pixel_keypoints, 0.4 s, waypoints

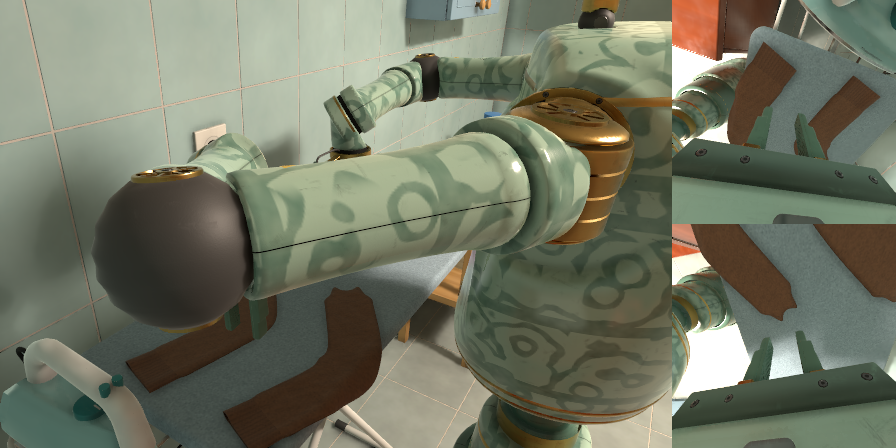R 28 11 915, 3 91 42, -89 -17 43, 33. L -118 130 666, 2 90 44, -89 -18 41, 33. Base. Camera 1416, 3 -90 -44

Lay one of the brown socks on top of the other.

R514411501529510501502502501 L402525502395638501428653502 B502532510
